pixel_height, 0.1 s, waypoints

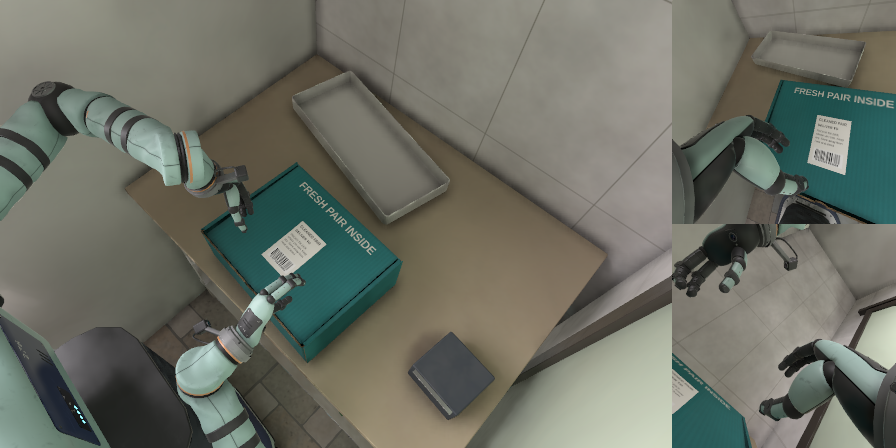R -72 768 293, 65 47 60, 34 -88 32, 45, tips 13 11 105, 18 68 105, 3 68 105. L -162 741 425, 31 84 -45, 2 -48 -88, 45, tips 13 -11 105, 18 -68 106, 3 -69 106. Base. Camera 990, 1 87 49, 100 -1 0

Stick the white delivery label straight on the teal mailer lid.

done
